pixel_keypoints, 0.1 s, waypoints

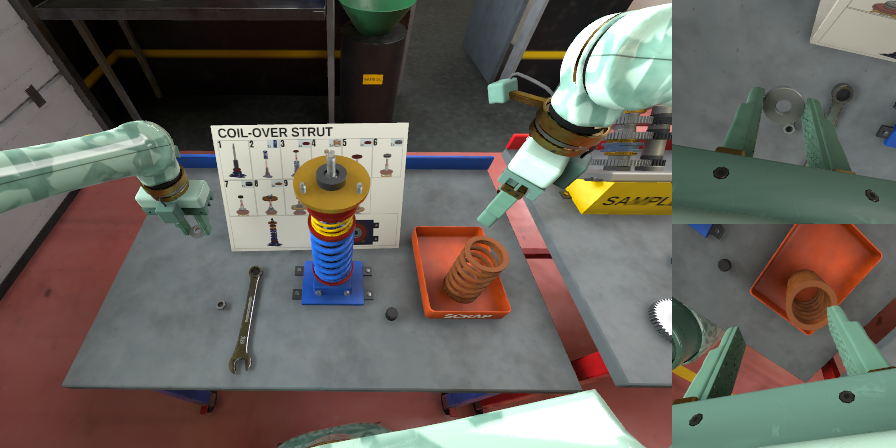R 242 -34 440, -8 54 84, 64 -61 46, 70. L -289 9 612, -1 59 81, 100 0 1, 33. Base. Head -10 53. Camera 639, 0 -60 -80

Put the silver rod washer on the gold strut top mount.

R717372500 L337418416375486429353486430 B500500500 E501500
